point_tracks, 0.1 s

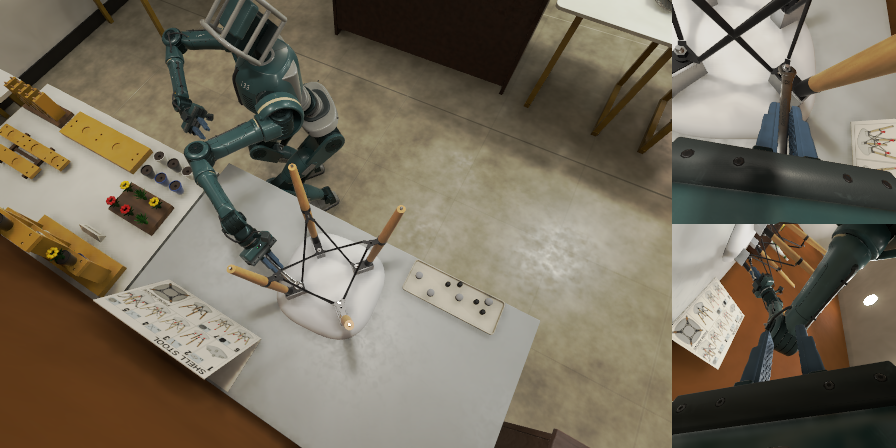R -501 -348 1386, 59 65 -49, 56 -76 -33, 28. L -193 144 1198, 56 71 42, -58 71 -41, 12. Base. Camera 2003, -6 -40 -91
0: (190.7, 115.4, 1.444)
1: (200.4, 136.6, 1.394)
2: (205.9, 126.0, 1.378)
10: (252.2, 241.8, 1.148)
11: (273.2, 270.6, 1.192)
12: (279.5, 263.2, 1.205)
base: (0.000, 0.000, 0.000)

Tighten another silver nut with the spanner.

0: (190.6, 115.3, 1.444)
1: (200.3, 136.5, 1.394)
2: (205.8, 126.0, 1.378)
10: (252.6, 241.1, 1.149)
11: (274.5, 268.8, 1.195)
12: (278.5, 264.3, 1.203)
